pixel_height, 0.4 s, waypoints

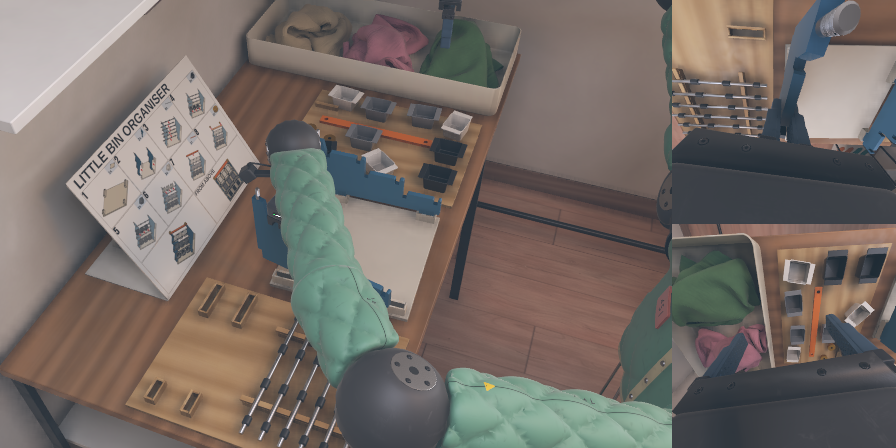R 243 846 1392, 0 100 0, -18 0 -98, 110. L -70 931 845, 0 100 0, 51 0 86, 10. Camera 1105, 0 73 69, 100 0 0

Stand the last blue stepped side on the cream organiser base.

R447027259500500500500 L314238159500477499490
